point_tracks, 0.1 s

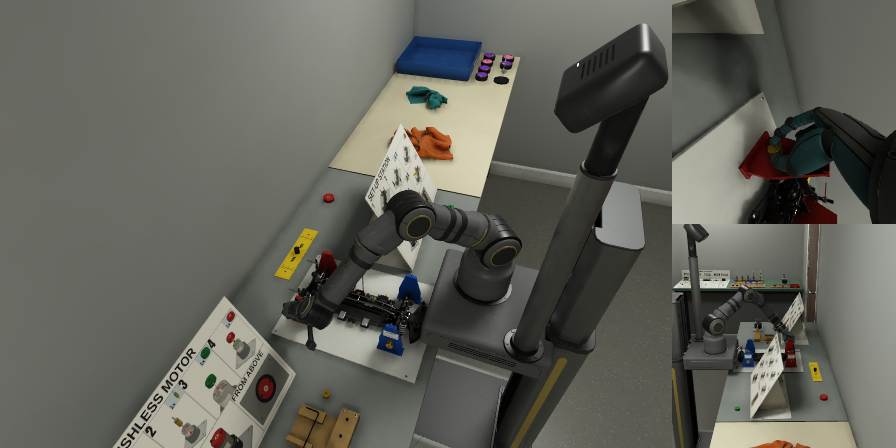R -97 253 1227, 25 32 91, -91 -23 33, 0, tips 10 30 103, 24 46 104, 5 37 58. Base. Camera 1066, -6 -73 -68
0: (284.8, 307.6, 1.118)
1: (303.4, 314.9, 1.224)
2: (297.0, 312.8, 1.231)
3: (0.010, 0.030, 0.103)
4: (0.024, 0.046, 0.104)
5: (0.005, 0.037, 0.058)
base: (0.000, 0.000, 0.000)

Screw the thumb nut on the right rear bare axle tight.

0: (303.3, 316.6, 1.110)
1: (303.2, 316.7, 1.227)
2: (297.2, 312.9, 1.227)
3: (0.015, 0.045, 0.096)
4: (0.016, 0.034, 0.098)
5: (0.005, 0.037, 0.057)
